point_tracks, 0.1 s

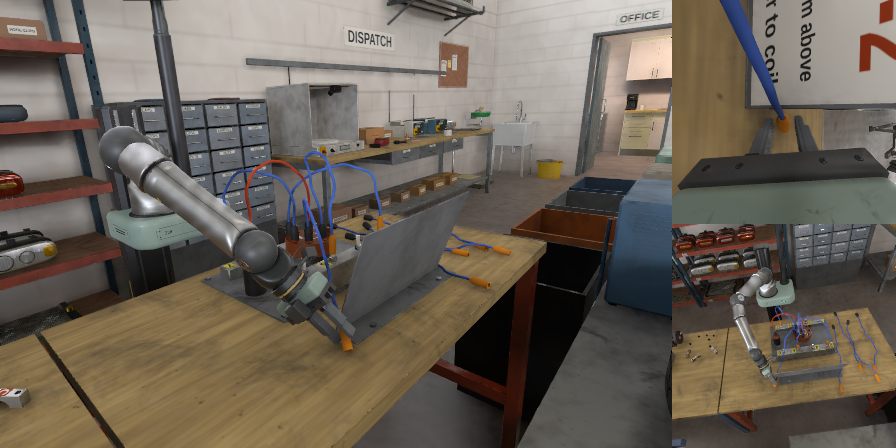R 11 207 743, 70 70 12, 61 -50 -61, 30. Base. Camera 444, -5 -96 -29
0: (295.6, 288.8, 0.728)
1: (332.6, 336.4, 0.758)
2: (349.0, 327.7, 0.727)
base: (0.000, 0.000, 0.000)

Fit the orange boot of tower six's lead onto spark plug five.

0: (295.5, 288.5, 0.727)
1: (336.9, 333.9, 0.748)
2: (343.5, 330.4, 0.736)
